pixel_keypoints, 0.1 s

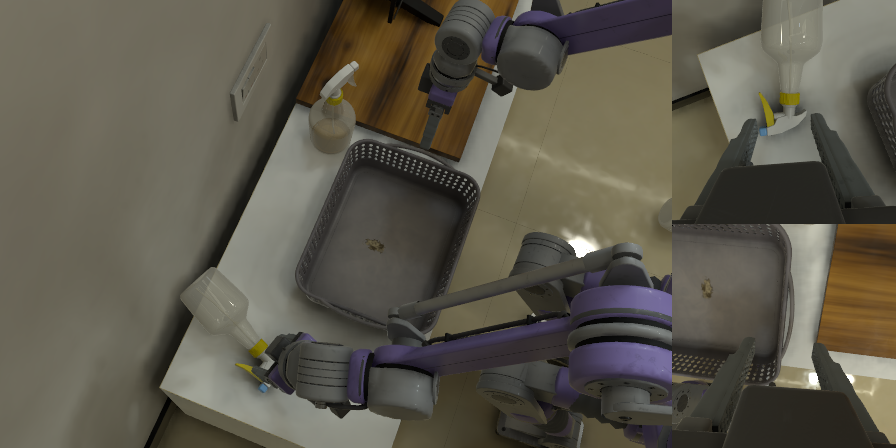R 163 -164 1274, -8 45 89, 36 -82 45, 56. L -101 206 1175, -36 8 93, 61 -73 30, 52. Camera 1294, 5 -37 -93

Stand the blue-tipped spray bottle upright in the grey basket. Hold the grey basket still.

R605301529584391525597342526 L458704528446661523414710524
